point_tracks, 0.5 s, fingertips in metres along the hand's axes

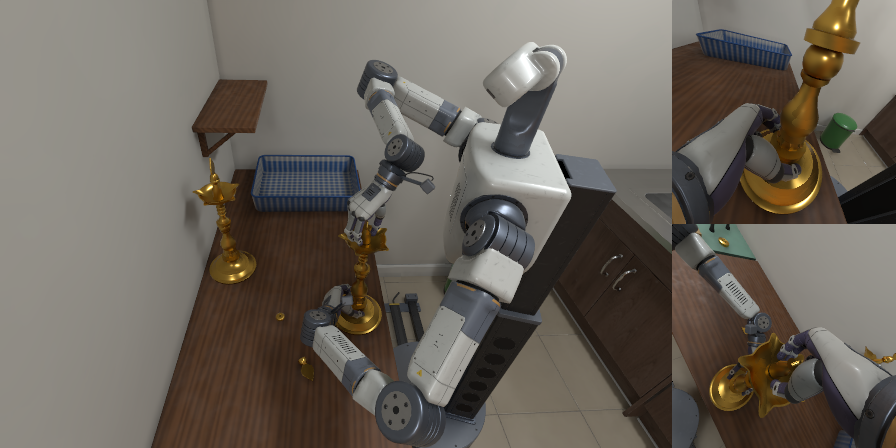R 74 29 901, -4 76 65, -82 35 -46, 34, tips 15 22 124, 24 71 126, 6 71 125, -10 41 64, -22 39 57. L 61 238 1074, 68 32 66, 31 69 -66, 53, tips 15 -10 125, 24 -81 125, 6 -75 126, -10 -40 66, -21 -39 59. Base. Camera 1721, 4 -76 -64
0: (369.4, 195.9, 0.822)
1: (372.8, 230.6, 0.913)
2: (356.1, 238.3, 0.888)
3 thumb: (0.015, 0.022, 0.124)
4 index: (0.024, 0.071, 0.126)
5 middle: (0.006, 0.071, 0.125)
6 ring: (-0.010, 0.041, 0.064)
7 little: (-0.022, 0.039, 0.057)
10: (327.3, 294.7, 0.995)
11: (359.5, 312.6, 1.050)
12: (351.1, 292.3, 1.098)
13 thumb: (0.015, -0.010, 0.125)
14 index: (0.024, -0.081, 0.125)
15 middle: (0.006, -0.075, 0.126)
16 ring: (-0.010, -0.040, 0.066)
17 little: (-0.021, -0.039, 0.059)
base: (0.000, 0.000, 0.000)

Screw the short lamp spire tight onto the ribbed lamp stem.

0: (368.9, 196.2, 0.823)
1: (364.9, 227.9, 0.920)
2: (363.6, 242.0, 0.880)
3 thumb: (0.015, 0.023, 0.124)
4 index: (0.024, 0.072, 0.126)
6 ring: (-0.010, 0.040, 0.065)
7 little: (-0.021, 0.039, 0.060)
10: (327.3, 294.8, 0.995)
11: (358.9, 311.4, 1.052)
12: (351.6, 293.5, 1.094)
13 thumb: (0.015, -0.018, 0.125)
14 index: (0.023, -0.081, 0.125)
15 middle: (0.006, -0.072, 0.125)
